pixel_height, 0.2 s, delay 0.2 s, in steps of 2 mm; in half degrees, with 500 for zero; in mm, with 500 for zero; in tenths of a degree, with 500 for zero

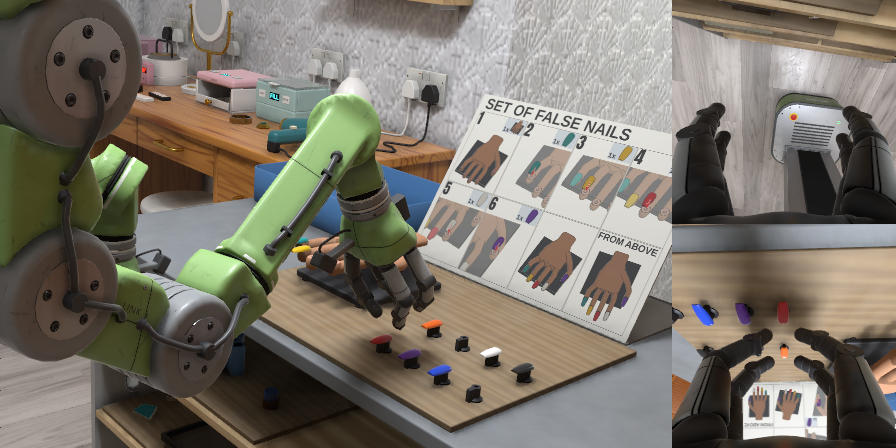R 104 423 1050, 33 90 27, -64 0 77, 24, tips 18 -20 147, 18 20 147, -18 20 146, -18 -20 146. L -268 563 1135, -1 100 -1, 72 0 -69, 126, tips 18 74 147, 18 -74 147, -18 -74 147, -18 74 147. Base. Camera 1246, 2 29 96, 100 -7 0

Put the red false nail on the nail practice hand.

R393322399499501500501t500500500i500500500m500500500r500500500 L112358342t500500500r500500500 B500500500
